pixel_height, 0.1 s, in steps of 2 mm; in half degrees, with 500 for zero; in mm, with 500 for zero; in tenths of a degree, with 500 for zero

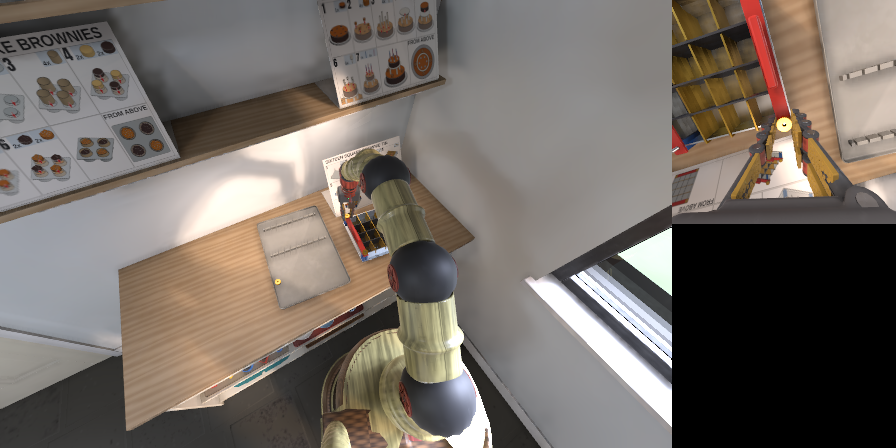R 55 959 707, 0 100 -1, -99 0 -15, 23. Base. Camera 1866, 0 83 56, 100 0 0

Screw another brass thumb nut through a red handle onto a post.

R346213454501561500492 B500500500
